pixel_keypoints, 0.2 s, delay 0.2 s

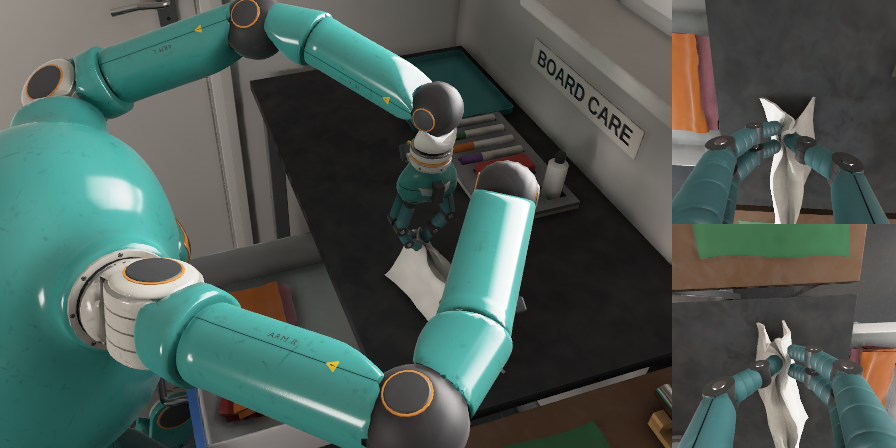R 193 136 906, 0 73 68, -95 21 -22, 3, tips 0 -10 143, 12 11 145, -12 10 145. L 133 20 1037, 0 74 67, 95 -21 23, 2, tips 0 8 143, 12 -11 145, -12 -10 145. Base. Camera 1622, -1 -73 -68

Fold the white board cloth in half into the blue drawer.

R640517476633611476620615477t500518491i500486494m500486494 L578396481577487482567490483t500485492i500514494m500514494
